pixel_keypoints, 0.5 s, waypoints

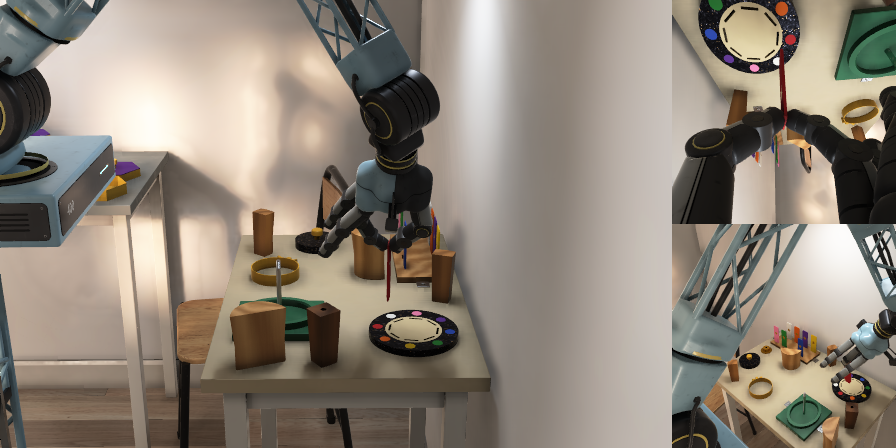R 86 26 1372, 0 67 75, -99 -10 9, 0, tips 0 -11 175, 30 99 175, 0 10 177, -30 99 175. Camera 1462, -1 -94 -34

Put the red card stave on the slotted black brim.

R556465500560536504547534504t500510495i500500500m500485493r500500500
